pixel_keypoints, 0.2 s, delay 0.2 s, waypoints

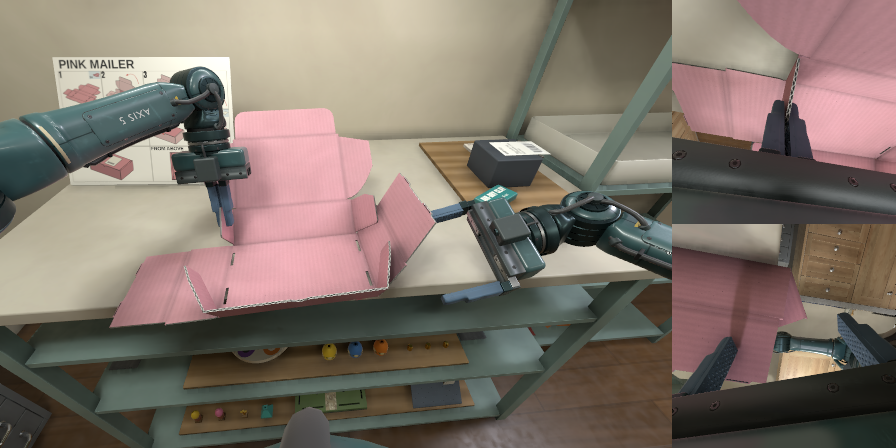R 143 49 410, -96 27 8, 20 85 -49, 110. L -199 -9 509, 6 93 36, 99 -10 9, 2. Base. Camera 1237, 0 -78 -63

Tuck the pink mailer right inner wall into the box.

R650522496555486473582619494 L369398438393495484383497485 B500500500
